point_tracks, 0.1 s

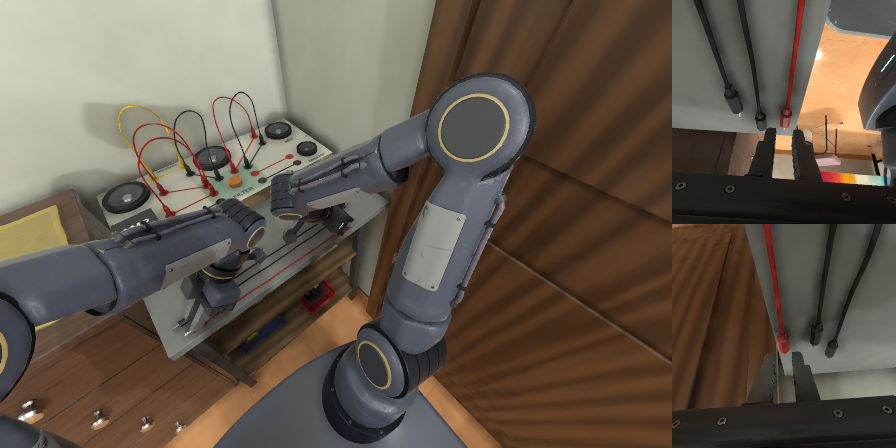R 27 -12 670, 49 17 85, -64 -59 49, 17. L -270 181 511, -49 81 33, 65 59 -49, 17. Base. Camera 547, 0 -63 -77
0: (319.9, 208.0, 0.568)
1: (350.8, 222.6, 0.661)
2: (341.1, 214.1, 0.679)
10: (215.6, 270.8, 0.472)
11: (197.7, 325.3, 0.502)
12: (190.2, 310.6, 0.520)
base: (0.000, 0.000, 0.000)

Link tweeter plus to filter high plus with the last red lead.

0: (319.7, 209.8, 0.572)
1: (350.3, 224.1, 0.665)
2: (340.6, 215.6, 0.683)
10: (217.4, 272.4, 0.476)
11: (199.7, 326.0, 0.507)
12: (192.2, 311.4, 0.525)
